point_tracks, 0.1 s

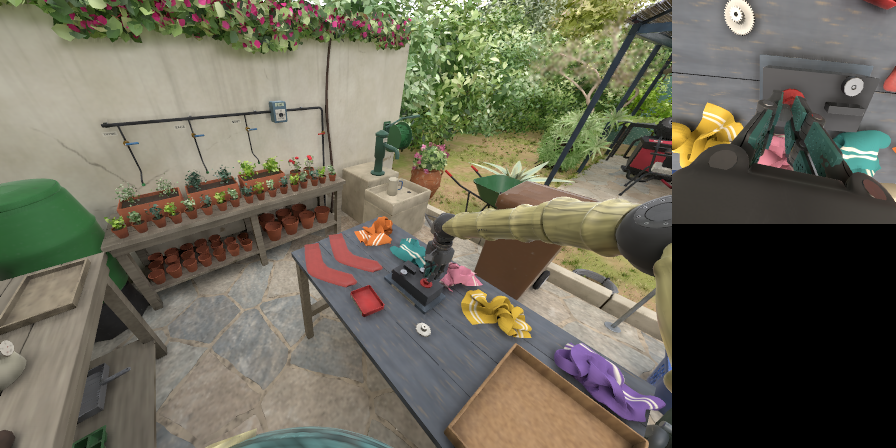R 378 199 884, 0 83 56, -39 -51 77, 15. Base. Camera 810, 0 -83 -56
0: (438.6, 250.2, 0.817)
1: (433.9, 276.5, 0.871)
2: (427.6, 270.4, 0.897)
base: (0.000, 0.000, 0.000)

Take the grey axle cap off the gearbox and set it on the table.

0: (442.3, 257.7, 0.800)
1: (435.5, 283.5, 0.856)
2: (432.6, 278.0, 0.878)
